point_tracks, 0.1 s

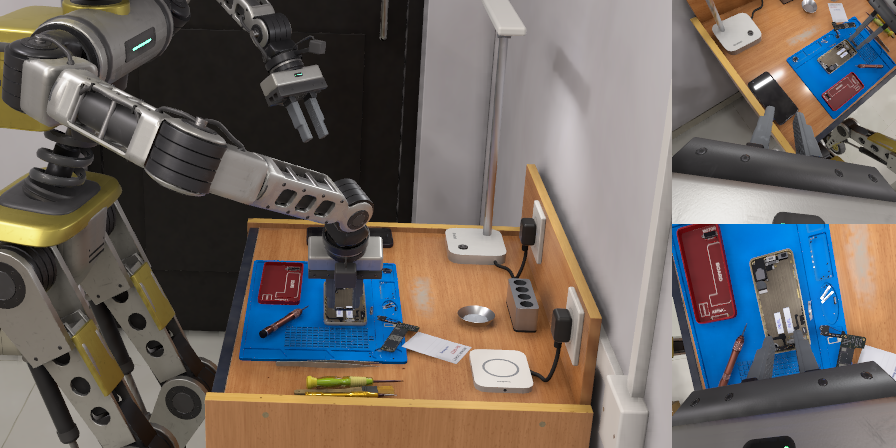R 12 117 1758, -2 69 72, 100 1 2, 28. L -41 -167 2053, 38 92 -12, -75 23 -62, 28. Base. Camera 825, 3 -92 -38
0: (344.5, 246.1, 1.671)
1: (327.6, 297.7, 1.758)
2: (357.8, 297.9, 1.758)
10: (287.9, 72.9, 2.067)
11: (302.8, 134.2, 2.038)
12: (322.6, 129.4, 2.067)
base: (0.000, 0.000, 0.000)

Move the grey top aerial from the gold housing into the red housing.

0: (331.4, 233.7, 1.689)
1: (315.2, 289.3, 1.769)
2: (344.5, 289.6, 1.770)
10: (287.9, 73.0, 2.067)
11: (302.8, 134.3, 2.038)
12: (322.5, 129.6, 2.068)
